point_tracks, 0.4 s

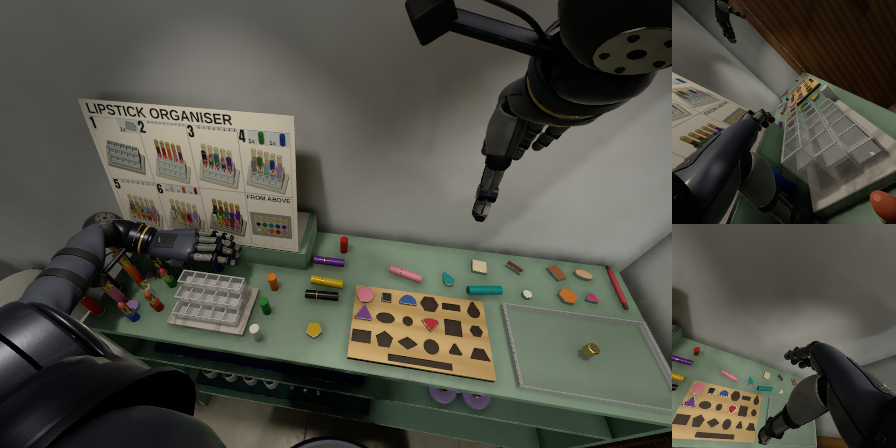R 173 -55 350, 0 66 75, 41 -68 60, 96, tips 15 -12 123, 21 106 124, 4 106 125, -13 107 122, -28 104 102. L -283 104 704, 48 52 70, -87 22 44, 96, tips 15 36 106, 21 -130 106, 4 -131 108, -13 -131 105, -31 -125 83. Base. Camera 642, 0 -66 -75
0: (540.2, 64.2, 0.260)
1: (480.7, 208.0, 0.315)
2: (492.7, 147.3, 0.385)
3: (0.015, -0.012, 0.123)
4: (0.021, 0.106, 0.124)
5: (0.004, 0.106, 0.125)
6: (-0.013, 0.107, 0.122)
7: (-0.028, 0.104, 0.102)
10: (166.2, 243.3, 0.620)
11: (194.7, 272.0, 0.730)
12: (229.9, 264.4, 0.679)
13: (0.015, 0.036, 0.106)
14: (0.021, -0.130, 0.106)
15: (0.004, -0.131, 0.108)
16: (-0.013, -0.131, 0.105)
17: (-0.031, -0.125, 0.083)
base: (0.000, 0.000, 0.000)

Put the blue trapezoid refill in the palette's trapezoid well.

0: (538.4, 64.1, 0.261)
1: (479.5, 207.4, 0.316)
2: (491.7, 147.1, 0.386)
10: (165.8, 243.1, 0.620)
11: (194.7, 272.0, 0.730)
12: (229.7, 264.2, 0.678)
14: (0.021, -0.130, 0.107)
17: (-0.030, -0.125, 0.083)
